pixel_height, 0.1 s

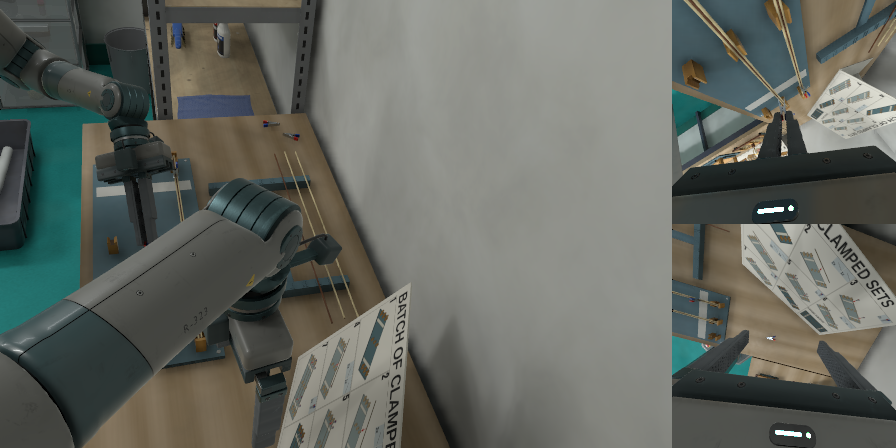R -25 615 357, 0 100 0, 41 0 -91, 128. L -239 791 741, 28 59 -76, 93 -35 7, 9. Base. Camera 917, 9 69 72, 99 -14 0

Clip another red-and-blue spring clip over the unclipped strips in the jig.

R243384303 L150267125479483530498 B500500500
